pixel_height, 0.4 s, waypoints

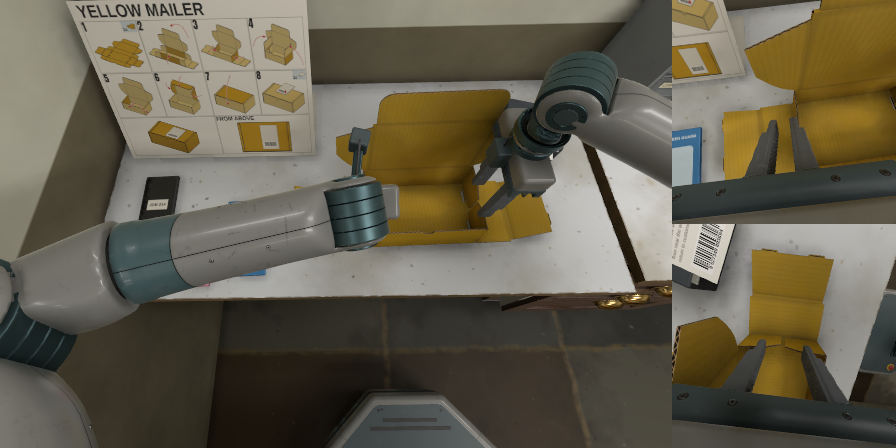R 271 556 288, -1 100 1, 0 1 -100, 57. L 22 547 283, 3 85 52, 100 -5 2, 19. Base. Camera 636, -1 92 38, 100 1 0

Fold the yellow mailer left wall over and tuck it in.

R480198069500500499501 L318194093465505484494 B500500500
